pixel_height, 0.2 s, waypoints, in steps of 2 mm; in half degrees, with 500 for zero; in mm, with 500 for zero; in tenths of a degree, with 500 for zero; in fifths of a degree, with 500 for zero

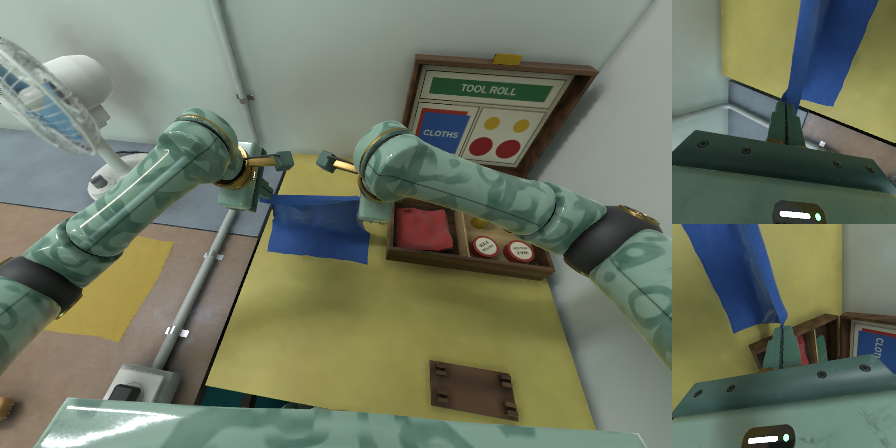R 64 397 341, -1 88 47, 13 -47 87, 2. L -142 402 367, 14 89 44, -14 46 -88, 1. Base. Head 3 54. Camera 1328, 0 81 58, 100 0 0

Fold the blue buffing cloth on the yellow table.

R368198460498500500503 L268190457499500500499 B500500500 E501500
